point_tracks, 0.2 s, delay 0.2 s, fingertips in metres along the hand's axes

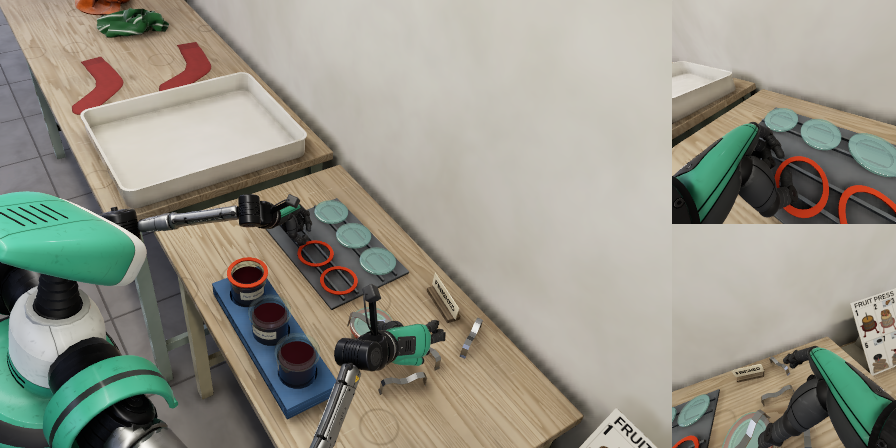R 140 204 1258, -1 -3 100, 100 5 1, 96, tips 15 -12 123, 24 105 124, 7 107 125, -10 40 66, -21 39 60. L -71 31 1621, 50 69 52, -17 67 -73, 10, tips 18 -29 106, 18 -64 108, 6 -43 74, -10 -40 66, -22 -39 59. Base. Camera 1186, 5 -74 -68
0: (413.6, 338.1, 1.138)
1: (376.4, 324.0, 1.257)
2: (434.5, 326.9, 1.258)
3 thumb: (0.015, -0.012, 0.123)
4 index: (0.024, 0.105, 0.124)
5 middle: (0.007, 0.107, 0.125)
6 ring: (-0.010, 0.040, 0.066)
7 little: (-0.021, 0.039, 0.060)
10: (282.0, 202.0, 1.559)
11: (306.3, 239.2, 1.611)
12: (308.7, 231.3, 1.632)
13 thumb: (0.018, -0.029, 0.106)
14 index: (0.018, -0.064, 0.108)
15 middle: (0.006, -0.043, 0.074)
16 ring: (-0.010, -0.040, 0.066)
17 little: (-0.022, -0.039, 0.059)
base: (0.000, 0.000, 0.000)

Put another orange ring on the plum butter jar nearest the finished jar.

0: (413.6, 338.3, 1.137)
1: (376.4, 324.2, 1.257)
2: (434.5, 327.1, 1.258)
4 index: (0.024, 0.106, 0.124)
6 ring: (-0.010, 0.040, 0.067)
10: (290.7, 202.3, 1.589)
11: (314.8, 237.4, 1.645)
12: (315.9, 229.6, 1.667)
15 middle: (0.006, -0.044, 0.073)
17 little: (-0.021, -0.039, 0.059)
